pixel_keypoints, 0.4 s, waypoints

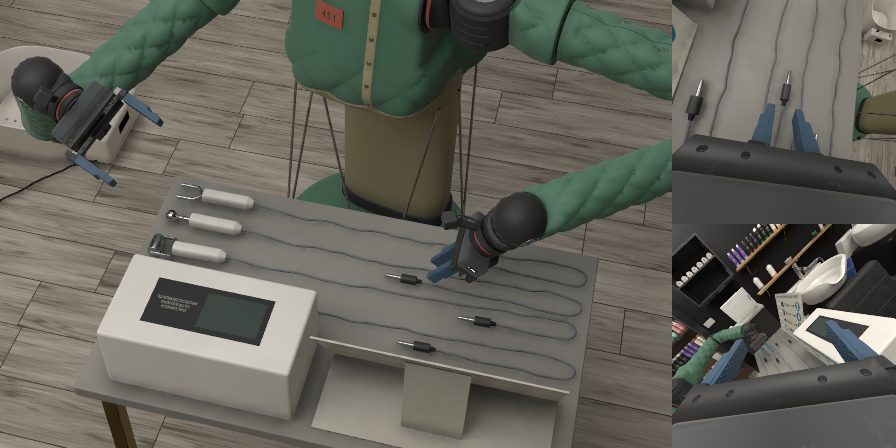R -323 -118 1770, 79 54 -31, -59 80 -13, 110. L 177 77 1958, -58 41 71, 25 -74 63, 26. Camera 1595, -1 -65 -76

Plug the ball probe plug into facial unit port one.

R242330500321339500271436500 L618539521577563520572592520
